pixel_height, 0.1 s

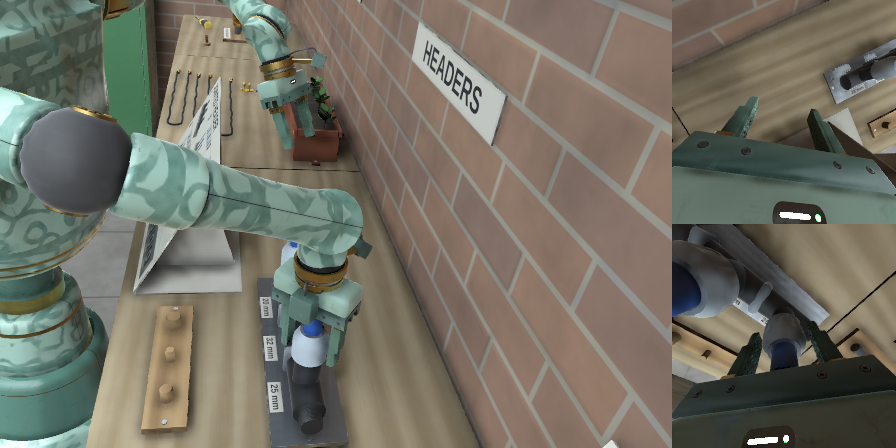R 34 568 564, 1 100 -2, 88 -1 -47, 63. L -19 459 1029, 38 90 -20, -47 0 -88, 70. Base. Camera 672, 7 54 84, 99 -12 0

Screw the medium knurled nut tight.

R309344104500439501500 L298135212 B500500500
